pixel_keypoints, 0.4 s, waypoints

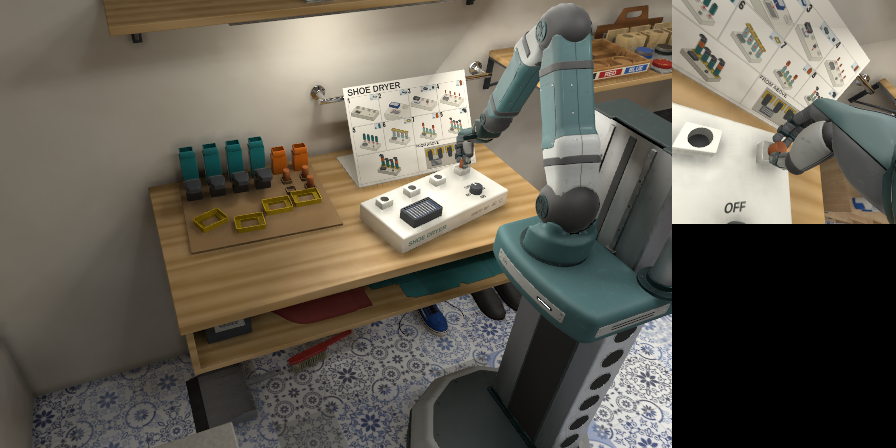R 378 -187 1618, -1 76 65, -14 -65 75, 14, tips 14 31 124, 24 59 125, 6 61 125. Base. Camera 1751, 1 -78 -62

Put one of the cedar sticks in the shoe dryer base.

R632352501628413496622398504t501491500i500511500m500510500 B500500500
